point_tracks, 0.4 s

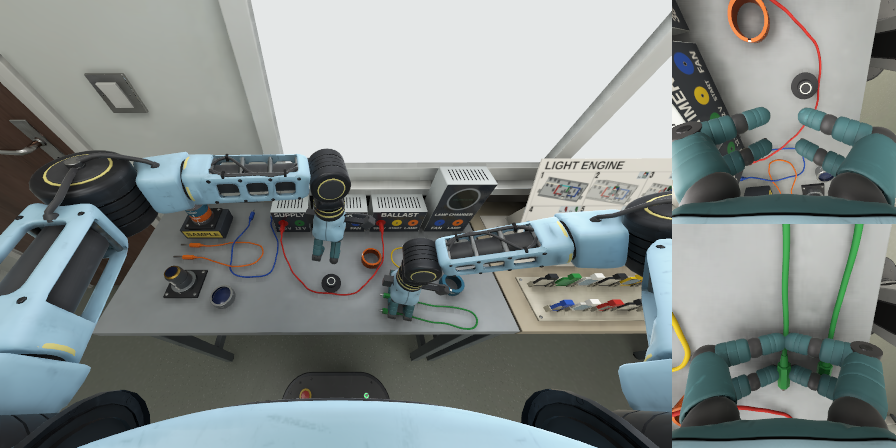R 163 205 603, 0 61 79, -19 78 -60, 0, tips 19 -6 106, 19 8 106, -19 12 106, -19 -12 106. L -12 56 546, 0 61 79, -17 78 -60, 23, tips 19 20 109, 19 -20 109, -19 -20 109, -19 19 109. Base. Head 0 52. Camera 591, 0 -62 -79
0: (406.7, 281.0, 0.508)
1: (395.5, 295.6, 0.609)
2: (395.3, 302.9, 0.597)
3: (0.019, -0.006, 0.106)
4: (0.019, 0.008, 0.106)
5: (-0.019, 0.012, 0.106)
6: (-0.019, -0.012, 0.106)
10: (328.7, 214.1, 0.452)
11: (328.3, 253.4, 0.533)
12: (331.6, 238.5, 0.559)
13: (0.019, 0.020, 0.109)
14: (0.019, -0.020, 0.109)
15: (-0.019, -0.020, 0.109)
16: (-0.019, 0.019, 0.109)
base: (0.000, 0.000, 0.000)
head: (-0.002, 0.906)

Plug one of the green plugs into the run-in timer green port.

0: (414.4, 273.4, 0.485)
1: (401.3, 289.9, 0.586)
2: (401.2, 297.4, 0.574)
3: (0.019, 0.006, 0.096)
4: (0.019, -0.011, 0.089)
5: (-0.019, -0.008, 0.089)
6: (-0.019, 0.008, 0.089)
10: (332.3, 215.5, 0.450)
11: (331.3, 254.8, 0.531)
12: (334.5, 239.9, 0.557)
16: (-0.019, 0.020, 0.109)
head: (-0.004, 0.906)
